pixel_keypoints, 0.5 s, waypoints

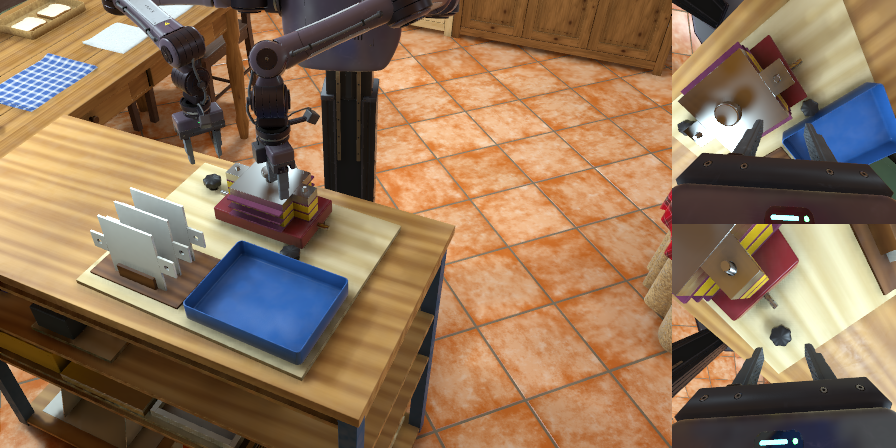R -319 -170 1594, 2 74 67, -88 33 -34, 58. L -124 -85 1408, 2 75 66, 40 61 -69, 58. Base. Camera 1052, -2 -75 -67

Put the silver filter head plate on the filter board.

R358326491379397474354383510 L429338540425421539441392537 B500500500
